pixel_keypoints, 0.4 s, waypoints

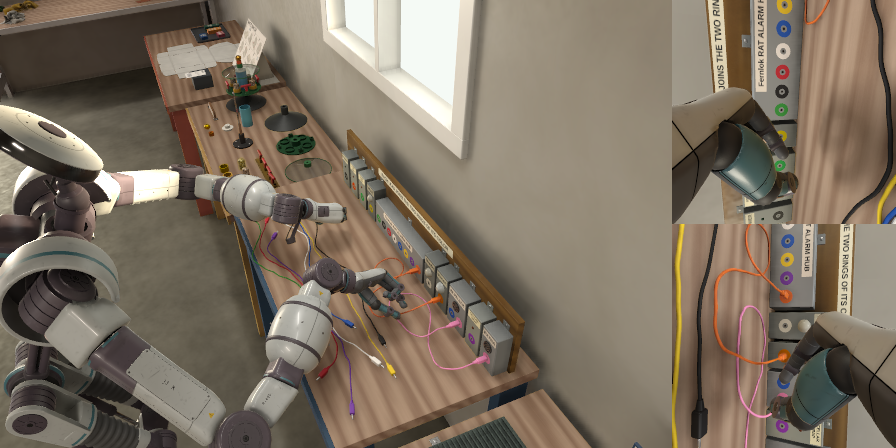R 172 231 1504, 72 69 6, 50 -58 64, 9, tips 22 37 153, 23 79 155, 9 54 93. L -10 -26 1869, 11 2 99, -99 5 11, 10, tips 21 -37 153, 23 -80 155, 8 -54 93. Base. Camera 1194, -7 -79 -61

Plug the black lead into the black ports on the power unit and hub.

R528579508547639496558628495t499499501i500500501m500499500 L484459548475467541480464546t500499499i500500500m500500501 B500500500
